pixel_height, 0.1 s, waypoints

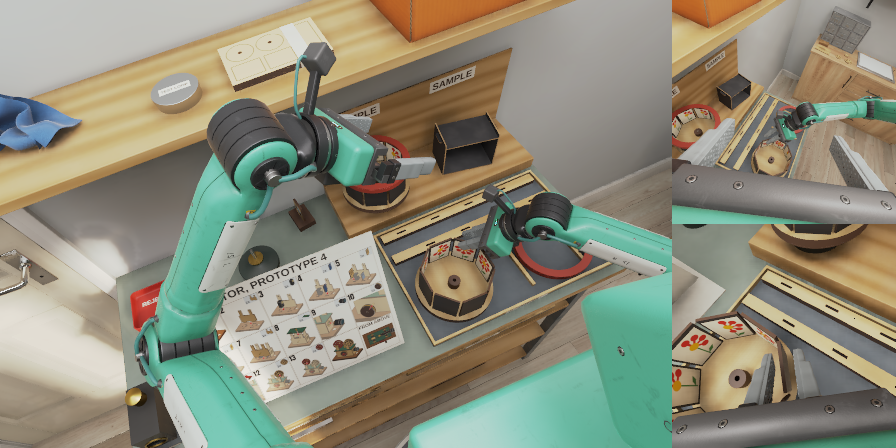R 194 855 506, -58 77 27, 42 0 91, 22. L 22 404 392, 68 56 47, 62 -9 -78, 110. Base. Camera 958, -11 82 56, 99 13 0

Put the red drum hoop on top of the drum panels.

R483226124500500500516 L391143554500500500500 B500500500
